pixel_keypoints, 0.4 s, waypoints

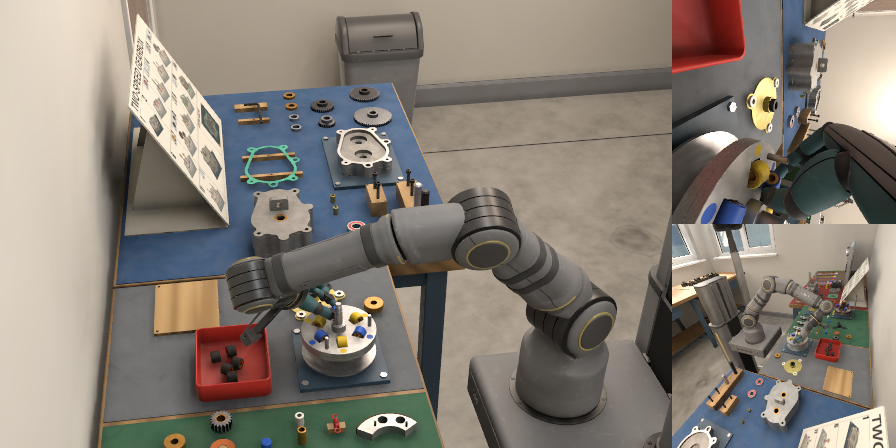R -2 129 1421, 71 52 47, -14 -56 82, 6, tips 14 26 104, 13 51 105, 5 38 55. Base. Camera 979, -1 -83 -56

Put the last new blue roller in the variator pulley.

R439567501498631503495619499t500506499i501495498m500500500 B500500500
